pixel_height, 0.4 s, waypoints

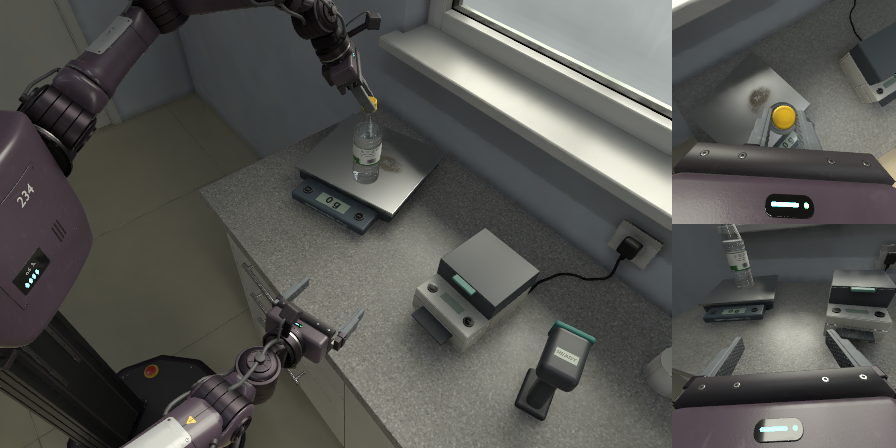R -21 747 448, 52 30 80, 84 0 -55, 109. L 58 590 829, 49 87 1, 3 -1 -100, 31. Camera 892, -1 77 64, 100 1 0

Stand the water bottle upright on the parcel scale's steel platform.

R329298145 L367082301500486500470
